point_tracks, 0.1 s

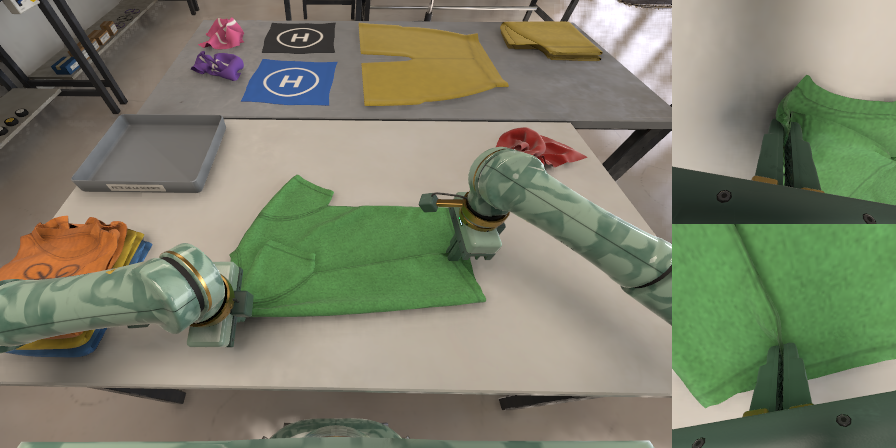R 232 57 573, -1 58 81, 0 -81 58, 2. L -167 152 495, -1 41 91, -1 -91 41, 4. Base. Head 0 54. Camera 516, 0 -59 -81
0: (477.4, 215.4, 0.475)
1: (454.1, 257.0, 0.567)
2: (451.5, 247.1, 0.579)
10: (210.0, 300.3, 0.386)
11: (238.2, 304.9, 0.500)
12: (236.3, 319.6, 0.491)
base: (0.000, 0.000, 0.000)
head: (-0.002, 0.942)

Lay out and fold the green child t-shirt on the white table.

0: (478.6, 214.6, 0.472)
1: (454.9, 256.0, 0.564)
2: (452.5, 247.1, 0.576)
10: (210.0, 300.1, 0.386)
11: (238.0, 305.9, 0.500)
12: (236.4, 318.7, 0.491)
